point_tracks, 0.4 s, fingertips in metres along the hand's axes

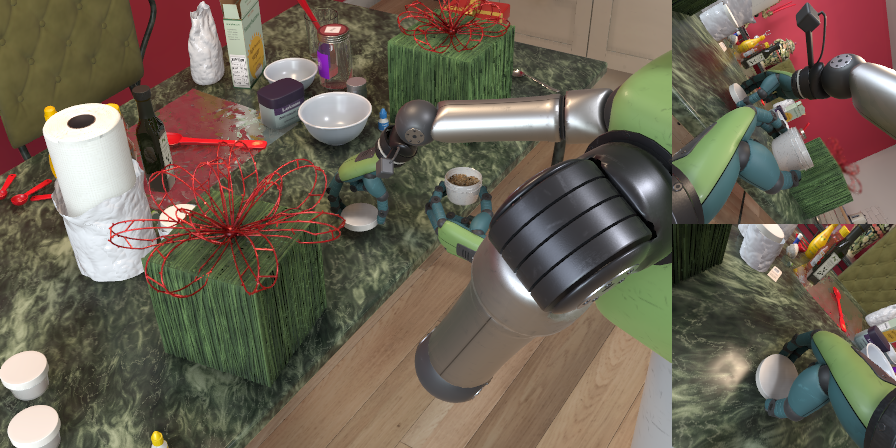R 42 -19 1510, 7 79 61, -91 -20 36, 60, tips 15 8 124, 24 84 125, 6 83 125, -10 41 59, -21 40 54. L 213 -53 1443, 14 -79 60, 98 4 -17, 48, tips 15 -15 124, 24 -79 125, 7 -77 125, -10 -42 56, -22 -42 51. Camera 932, -6 -80 -60
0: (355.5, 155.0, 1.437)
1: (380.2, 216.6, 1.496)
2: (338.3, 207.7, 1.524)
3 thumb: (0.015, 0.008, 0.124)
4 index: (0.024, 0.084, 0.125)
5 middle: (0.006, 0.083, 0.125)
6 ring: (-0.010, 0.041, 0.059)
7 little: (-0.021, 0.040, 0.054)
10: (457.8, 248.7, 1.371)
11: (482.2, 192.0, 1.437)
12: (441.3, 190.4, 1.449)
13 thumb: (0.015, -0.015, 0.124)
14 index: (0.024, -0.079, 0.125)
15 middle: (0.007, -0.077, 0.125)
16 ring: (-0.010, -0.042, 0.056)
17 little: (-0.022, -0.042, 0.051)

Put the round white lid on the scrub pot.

0: (379.6, 105.1, 1.375)
1: (401.5, 168.1, 1.442)
2: (363.1, 166.5, 1.454)
3 thumb: (0.016, 0.031, 0.121)
4 index: (0.023, 0.072, 0.124)
5 middle: (0.006, 0.071, 0.123)
6 ring: (-0.010, 0.042, 0.056)
7 little: (-0.021, 0.041, 0.052)
10: (457.9, 248.6, 1.371)
11: (477.8, 191.6, 1.438)
12: (445.8, 190.4, 1.447)
13 thumb: (0.017, -0.037, 0.120)
14 index: (0.023, -0.068, 0.124)
15 middle: (0.006, -0.065, 0.123)
17 little: (-0.021, -0.041, 0.052)
